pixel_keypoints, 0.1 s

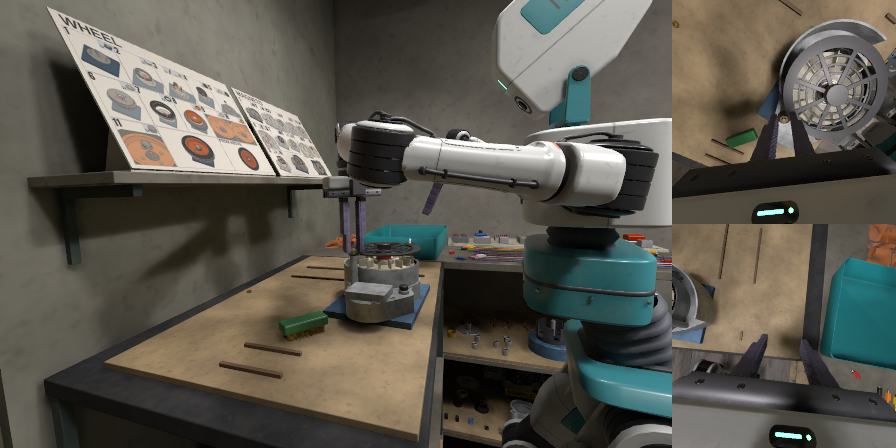R 323 -48 1115, -32 91 25, 37 -12 92, 60. L 42 54 749, 3 99 11, 95 -7 31, 22. Base. Camera 1153, -3 -99 -11

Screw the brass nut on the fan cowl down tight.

R603430500 L515457500526531502507534499 B500500500
